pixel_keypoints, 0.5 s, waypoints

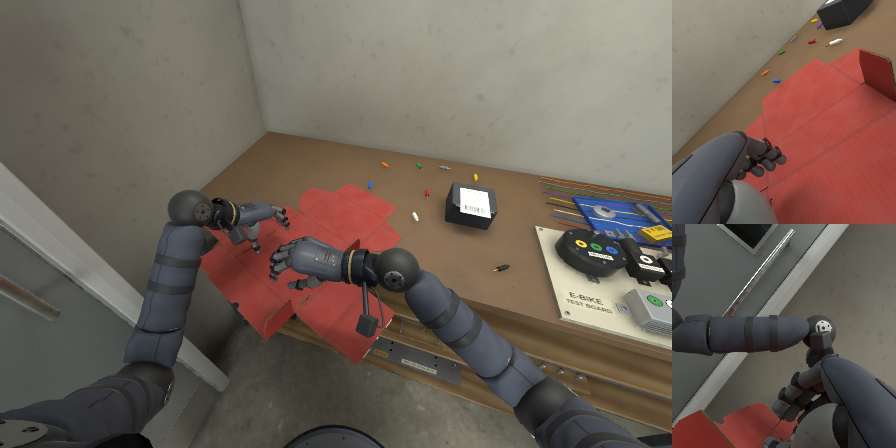R -103 109 505, -62 43 65, -74 -59 -32, 22, tips 15 26 124, 21 63 126, 4 63 126, -12 64 122, -27 65 109. L -165 34 657, 12 62 77, -62 65 -43, 82, tips 15 -1 125, 21 -97 126, 4 -98 125, -12 -98 122, -28 -98 106. Base. Head 8 45. Camera 1366, 0 -71 -71

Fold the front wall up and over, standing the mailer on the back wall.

R510485698482530659471518664t501508499i500497499m500498499r500498500l500500500 L362539327389595387422539340t500503499i500501500m500502500r500500500l500500500 B500500500
